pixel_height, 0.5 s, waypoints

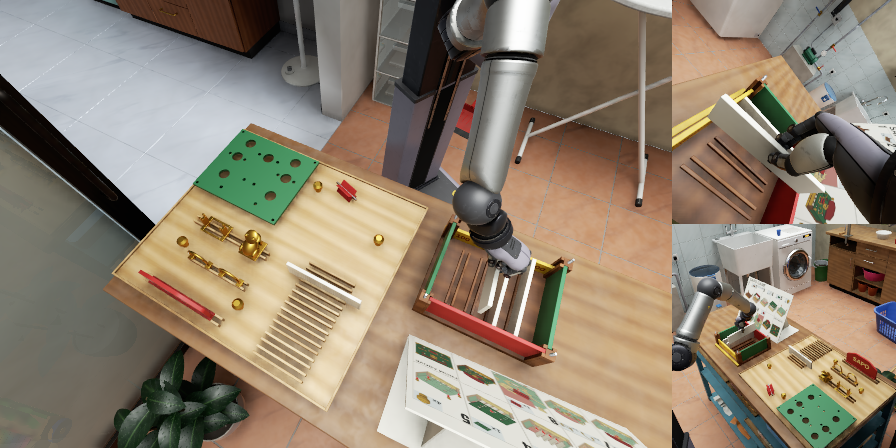R 297 616 245, 1 100 0, 88 -1 -47, 3, tips 12 31 104, 20 46 106, 6 47 105, -9 36 47. Base. Camera 748, -2 88 48, 100 3 0

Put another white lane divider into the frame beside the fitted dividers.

R486275079499506497497t503518493i498490496m499493496r500500500 B501500499
